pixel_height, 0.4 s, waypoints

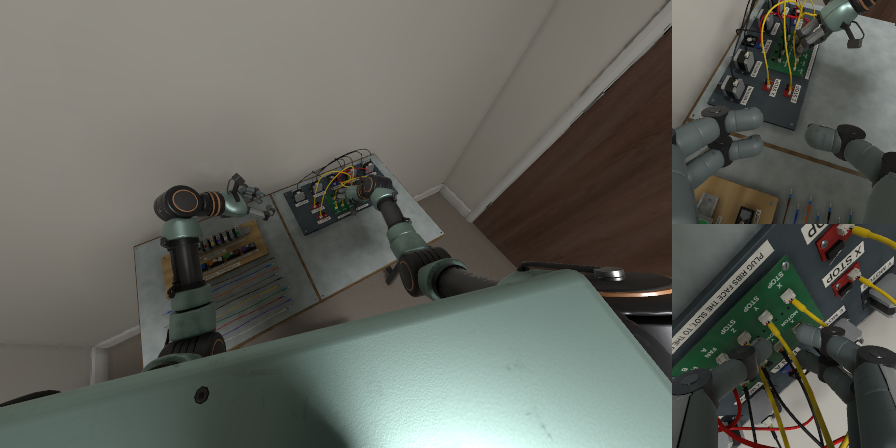R 34 741 556, -42 82 40, -88 -47 4, 19, tips 0 -18 145, 12 18 146, -12 17 146. L -206 544 395, 55 67 51, 68 0 -73, 29, tips 0 24 129, 12 -23 130, -12 -23 130. Base. Camera 812, 0 86 51, 100 0 0

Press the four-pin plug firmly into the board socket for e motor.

R342203094500487500501t500500500i500500500m500501500 L266202268500500500499t500501501i500500500m500500500 B500500500
